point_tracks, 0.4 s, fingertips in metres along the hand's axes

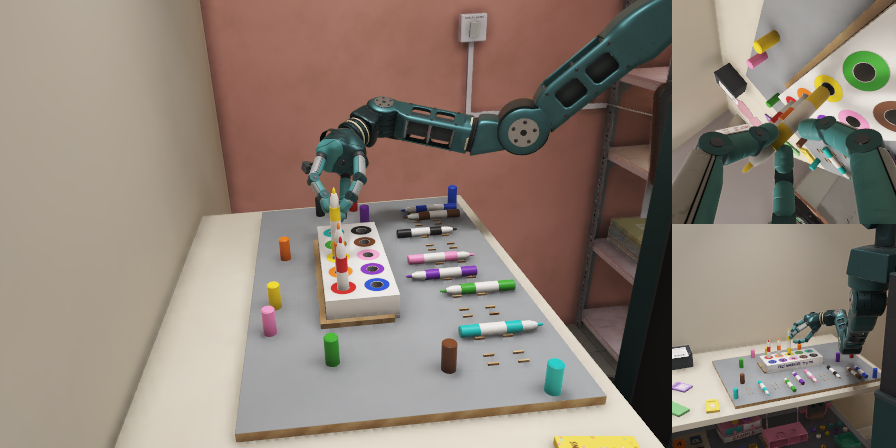R 2 -30 918, -10 86 -50, 94 25 24, 19, tips 0 -15 153, 21 12 152, -12 7 153. Camera 498, -6 -91 -41
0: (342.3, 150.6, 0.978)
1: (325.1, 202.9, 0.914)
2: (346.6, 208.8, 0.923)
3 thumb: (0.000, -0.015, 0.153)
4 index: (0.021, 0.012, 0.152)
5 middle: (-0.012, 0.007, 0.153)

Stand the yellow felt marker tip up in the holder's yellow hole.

0: (342.7, 157.1, 0.983)
1: (329.8, 210.7, 0.920)
2: (343.1, 214.3, 0.926)
3 thumb: (0.000, -0.007, 0.149)
5 middle: (0.001, 0.000, 0.146)
